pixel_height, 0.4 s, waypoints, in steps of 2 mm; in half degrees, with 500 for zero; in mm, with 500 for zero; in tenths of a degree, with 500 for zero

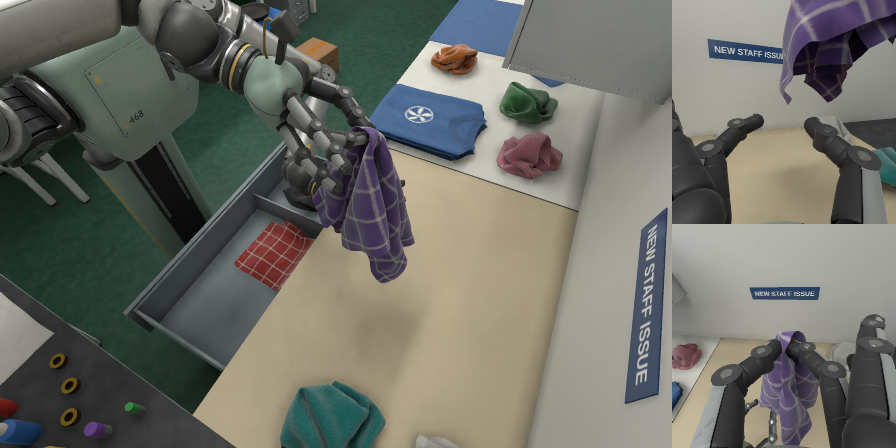R 15 296 358, 87 36 -33, -35 0 -94, 0, tips 0 -10 146, 23 84 143, 0 6 148, -23 77 145. L 46 591 433, 66 -17 -73, -74 1 -68, 42, tips 0 31 145, 23 -103 129, 0 -29 147, -23 -101 131. Base. Camera 1592, -4 81 59, 100 4 0

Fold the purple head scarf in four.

R357129648t500526484i500504497m500460472r500500500 L372220501500500500499t500498500i500501500m500501500r500498498 B500500500
